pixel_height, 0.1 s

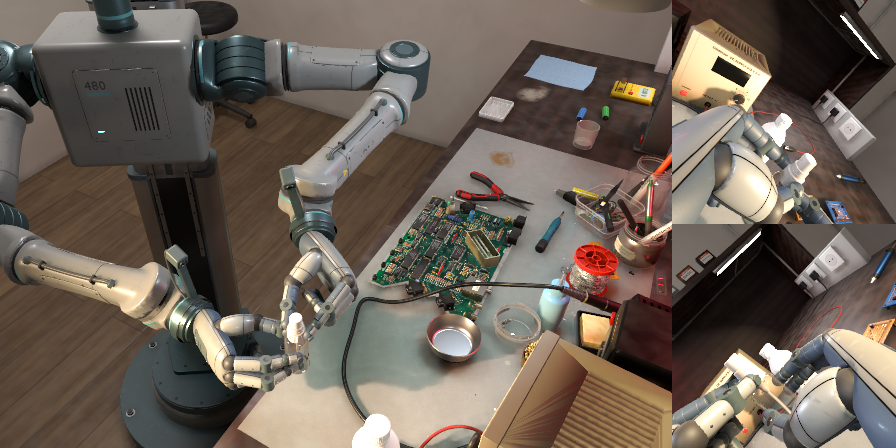R -54 585 447, 100 2 5, 5 2 -100, 24, tips 17 29 122, 24 68 122, 7 67 122, -8 28 65, -17 31 57. L -43 547 451, -48 27 -84, -87 -5 49, 0, tips 15 -33 122, 16 -63 122, 7 -32 72, -8 -28 66, -17 -31 57. Camera 694, 0 65 76, 100 0 0

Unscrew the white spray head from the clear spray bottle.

R292347109500500500485t501535482i499482495m499481491r500500498l501500501 L299325147t501490497i501510498m500500501r500500498l500500500
